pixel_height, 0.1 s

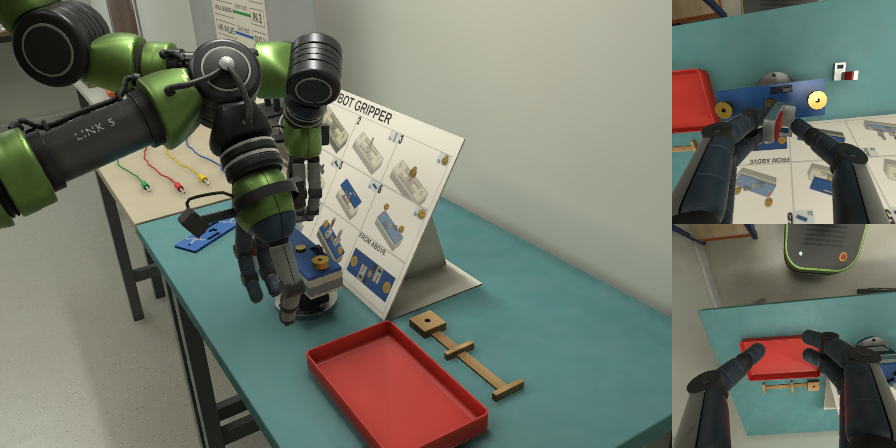R -96 385 597, -1 100 1, -49 -1 87, 40, tips 0 -30 146, 12 28 147, -12 28 147. L -88 424 914, -11 99 -9, -29 5 96, 16, tips 0 16 145, 12 -17 147, -12 -17 147. Base. Camera 584, -3 45 89, 100 7 0

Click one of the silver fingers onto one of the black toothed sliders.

R274297199500500500499t500500500i500500500m500500500 L311224145499480500485t500475487i500521491m500521491 B500500500
